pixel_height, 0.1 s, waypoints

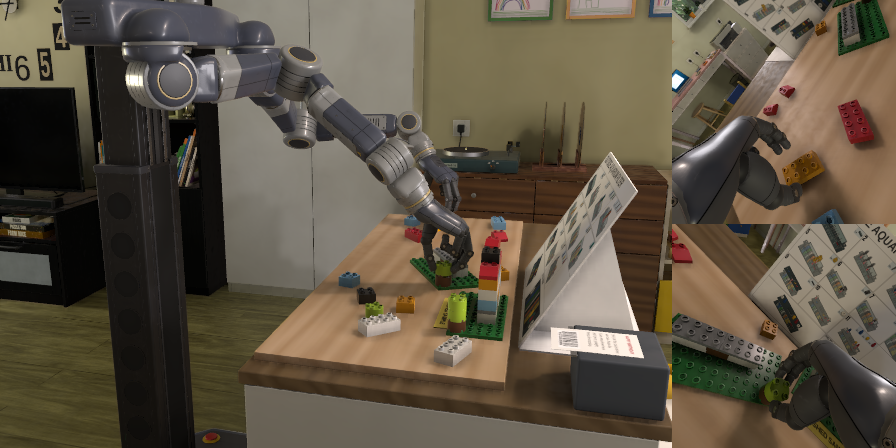R 209 394 1249, -1 100 5, 100 1 -4, 25, tips 14 24 124, 24 65 125, 6 63 125, -10 43 56, -22 42 51. L 263 386 1711, 0 100 0, -70 0 71, 48, tips 15 -15 125, 24 -77 126, 7 -78 125, -10 -40 66, -22 -39 60. Base. Camera 456, 0 24 97, 100 1 0

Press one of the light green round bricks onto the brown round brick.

R444264060500500500485t502513498i499494499m500492497r501499501l501499501 L438208069500500500496t500498500i500502500m500502500r500500500l499499499 B500500500
